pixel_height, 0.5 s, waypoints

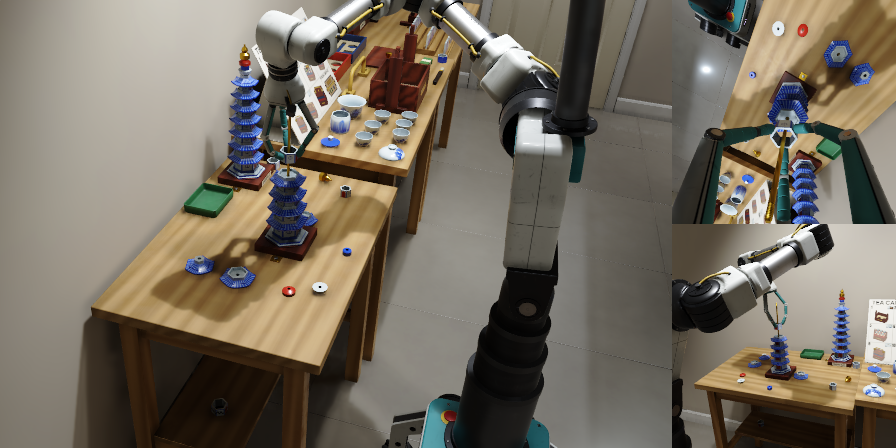R -60 726 1371, 7 97 22, -96 0 29, 32, tips 0 -22 199, 19 11 199, -20 11 199. Base. Camera 979, 3 55 83, 100 -6 0

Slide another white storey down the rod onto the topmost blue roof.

R288167210500500500486t500509498i488494496m511493496 B500500500
